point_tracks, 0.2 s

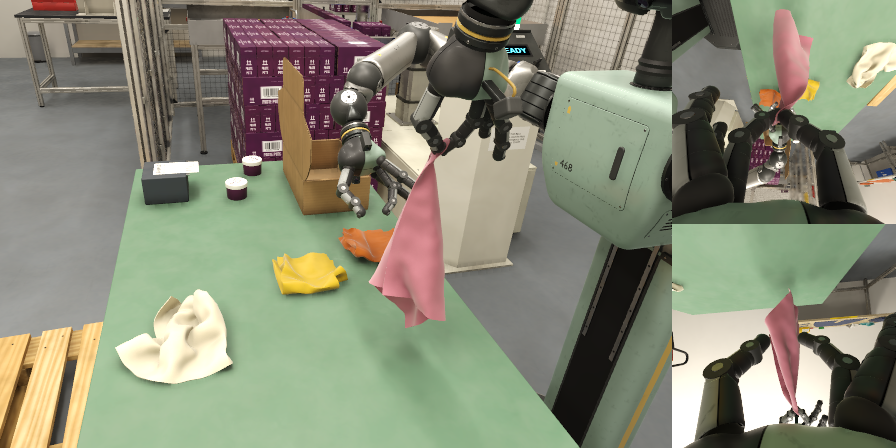R 69 -30 908, 18 89 -41, 97 -9 23, 31, tips 0 -25 145, 23 103 129, 0 24 146, -23 101 131. L 136 -105 638, -13 65 75, -96 9 -25, 0, tips 0 3 143, 23 -77 145, 0 -8 149, -23 -78 145. Base. Camera 587, 4 -88 -48
0: (359.0, 153.1, 0.958)
1: (358.9, 208.1, 0.902)
2: (385.2, 205.8, 0.914)
3: (0.000, -0.025, 0.145)
4: (0.023, 0.103, 0.129)
5: (0.000, 0.024, 0.146)
6: (-0.023, 0.101, 0.131)
10: (470.3, 59.2, 0.548)
11: (432.4, 142.5, 0.636)
12: (446.3, 141.7, 0.641)
13: (0.000, 0.003, 0.143)
14: (0.023, -0.077, 0.145)
15: (0.000, -0.008, 0.149)
16: (-0.023, -0.078, 0.145)
base: (0.000, 0.000, 0.000)

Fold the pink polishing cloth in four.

0: (358.9, 153.0, 0.958)
1: (358.6, 208.0, 0.902)
2: (385.3, 205.8, 0.915)
5: (0.000, 0.025, 0.147)
6: (-0.023, 0.103, 0.128)
10: (474.1, 55.3, 0.561)
11: (439.4, 141.6, 0.643)
12: (453.2, 140.6, 0.648)
13: (0.000, -0.020, 0.128)
14: (0.023, -0.078, 0.145)
15: (0.000, 0.036, 0.116)
